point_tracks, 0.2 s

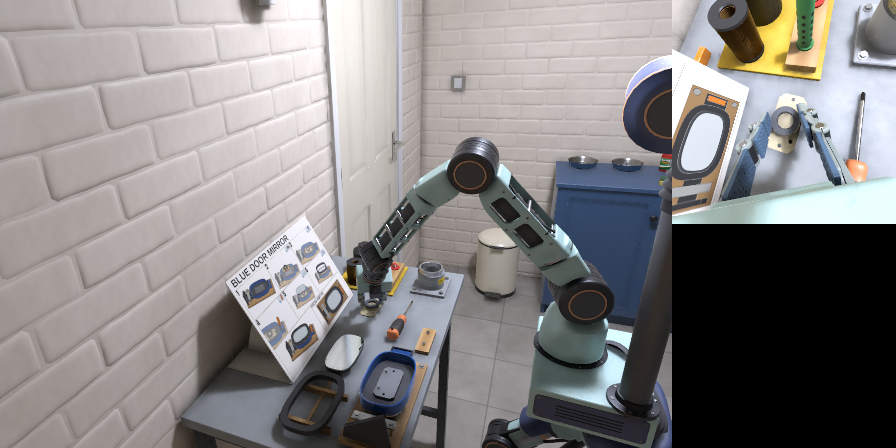R 108 227 1388, 3 52 86, 100 -7 0, 43. Base. Camera 1601, -6 -92 -40
0: (372.4, 281.9, 1.285)
1: (360.5, 298.8, 1.388)
2: (381.2, 297.4, 1.388)
base: (0.000, 0.000, 0.000)

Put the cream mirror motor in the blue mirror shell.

0: (372.4, 281.2, 1.284)
1: (362.1, 298.0, 1.387)
2: (379.6, 296.8, 1.387)
